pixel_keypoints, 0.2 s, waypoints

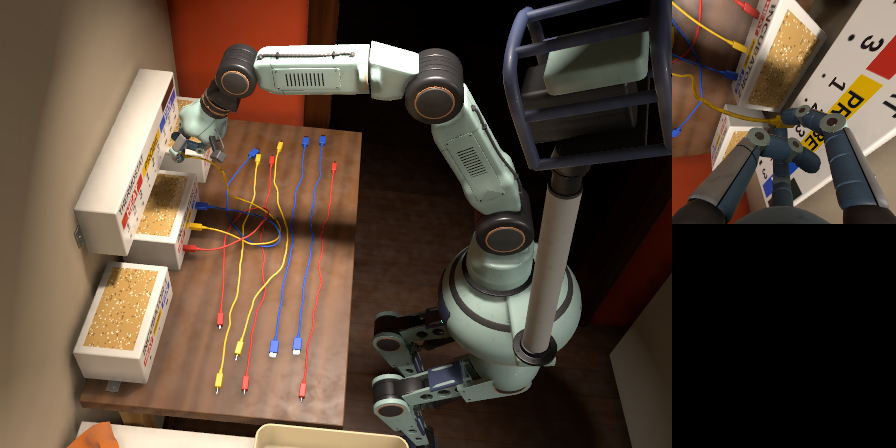R -316 -142 1308, -57 52 64, -82 -43 -38, 17, tips 0 28 102, 10 -1 141, -12 1 143. Base. Camera 1129, 7 -66 -74

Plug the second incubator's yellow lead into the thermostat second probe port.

R365365505348425505329409503t500500500i477500486m523497486 B500500500
